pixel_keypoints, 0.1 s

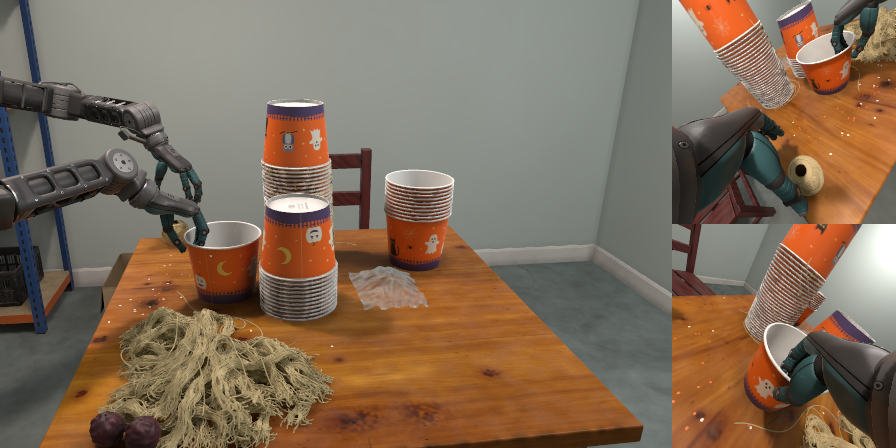R -318 45 1219, 13 91 39, 93 -25 28, 13, tips 15 33 125, 21 62 125, 4 60 125, -12 59 122. L -427 -69 1483, -10 96 27, -97 -16 20, 96, tips 15 10 124, 21 -102 125, 4 -104 125, -12 -105 122. Base. Camera 578, 1 -94 -34

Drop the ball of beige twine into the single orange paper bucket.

R340452500347531501358528499t500505500i500495500m500495500r500494500 L336399499320462504360468503t500500500i500499499m500500500
